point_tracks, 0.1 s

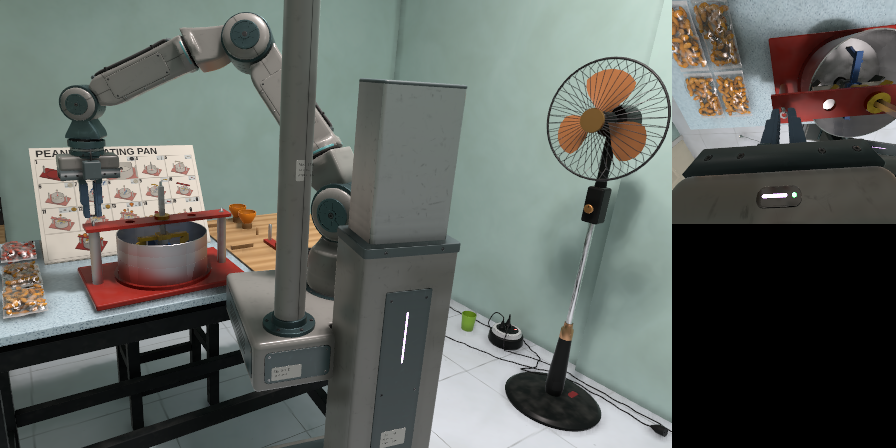R -518 -28 1025, -7 96 29, 81 -12 57, 11. Base. Camera 489, 7 -95 -29
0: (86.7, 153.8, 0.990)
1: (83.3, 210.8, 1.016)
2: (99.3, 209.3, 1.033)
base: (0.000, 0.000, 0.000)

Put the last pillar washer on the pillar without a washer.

0: (87.0, 158.3, 0.993)
1: (86.5, 214.7, 1.022)
2: (96.8, 213.7, 1.033)
